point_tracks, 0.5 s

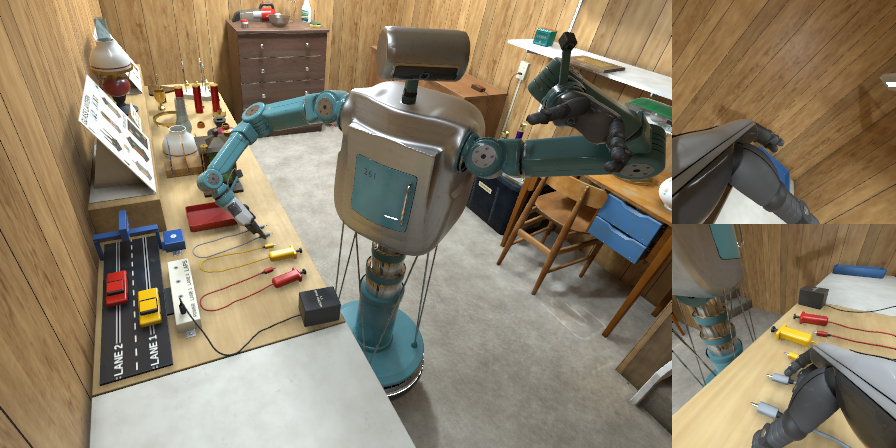R -267 8 1383, 37 43 82, 48 67 -57, 58, tips 15 -3 124, 15 96 125, 6 43 74. L 331 -120 561, -71 43 -56, -70 -56 45, 96, tips 15 12 123, 21 -106 124, 4 -106 125. Base. Camera 871, 7 -80 -59
0: (237.1, 209.3, 1.285)
1: (253.0, 217.8, 1.405)
2: (261.4, 233.0, 1.361)
3: (0.015, -0.003, 0.124)
4: (0.015, 0.096, 0.125)
5: (0.006, 0.043, 0.074)
10: (602.2, 112.3, 0.627)
11: (534.6, 118.0, 0.586)
12: (614.8, 157.0, 0.535)
13: (0.015, 0.012, 0.123)
14: (0.021, -0.106, 0.124)
15: (0.004, -0.106, 0.125)
base: (0.000, 0.000, 0.000)

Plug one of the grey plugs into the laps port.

0: (236.2, 207.1, 1.268)
1: (254.8, 220.6, 1.376)
2: (259.8, 229.1, 1.348)
3: (0.016, 0.019, 0.107)
4: (0.017, 0.072, 0.108)
10: (602.2, 112.2, 0.627)
11: (534.6, 118.0, 0.586)
12: (614.8, 157.0, 0.535)
